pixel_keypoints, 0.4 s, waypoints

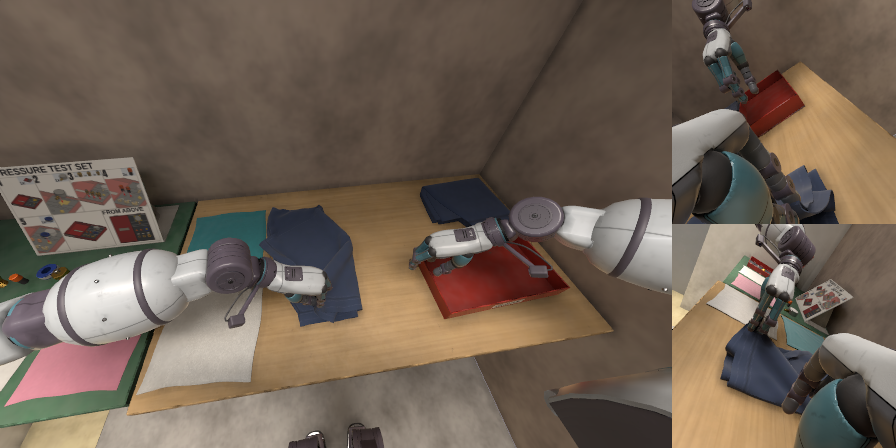R 240 117 611, -21 61 76, -97 -23 -8, 30, tips 21 23 153, 22 93 155, 9 54 93. L -52 199 605, 18 60 78, -97 26 2, 0, tips 21 -47 154, 31 -64 155, 6 -61 154. Base. Camera 696, 0 -64 -77

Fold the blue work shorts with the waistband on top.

R616527500595567500581562501t500500500i500500500m500500500 L452603549468627541474624538t504466486i497523489m501509495 B500500500
